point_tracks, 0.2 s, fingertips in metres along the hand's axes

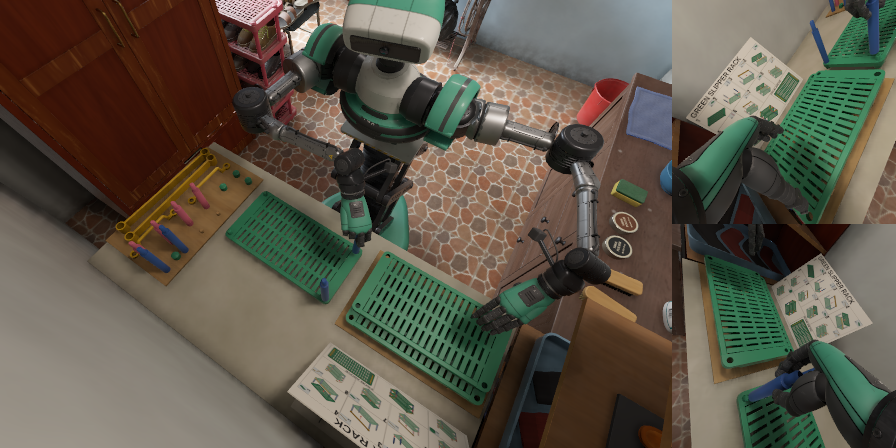R 66 28 907, -1 45 89, 20 87 -44, 15, tips 15 31 124, 24 60 126, 6 60 125, -10 43 56, -22 42 51. L 396 202 805, -1 46 89, 89 -40 21, 96, tips 15 12 123, 21 -106 124, 4 -106 125, -13 -107 122, -28 -104 102. Base. Camera 1820, 1 -46 -89
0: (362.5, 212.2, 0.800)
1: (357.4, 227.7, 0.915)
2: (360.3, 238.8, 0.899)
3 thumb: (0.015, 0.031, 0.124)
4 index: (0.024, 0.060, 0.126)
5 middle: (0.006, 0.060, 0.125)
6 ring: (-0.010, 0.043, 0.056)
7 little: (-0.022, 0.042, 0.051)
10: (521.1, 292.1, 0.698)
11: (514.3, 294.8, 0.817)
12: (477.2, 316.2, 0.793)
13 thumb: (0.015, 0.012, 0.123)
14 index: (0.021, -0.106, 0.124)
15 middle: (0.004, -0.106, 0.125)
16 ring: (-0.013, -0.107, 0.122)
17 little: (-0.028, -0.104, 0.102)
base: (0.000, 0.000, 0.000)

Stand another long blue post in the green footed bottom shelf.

0: (362.4, 212.5, 0.803)
1: (358.1, 230.4, 0.914)
2: (359.8, 236.7, 0.905)
3 thumb: (0.018, 0.050, 0.118)
4 index: (0.021, 0.048, 0.121)
5 middle: (0.006, 0.052, 0.122)
6 ring: (-0.010, 0.042, 0.056)
7 little: (-0.021, 0.041, 0.051)
10: (520.7, 292.0, 0.698)
11: (514.0, 294.7, 0.818)
12: (476.9, 316.1, 0.793)
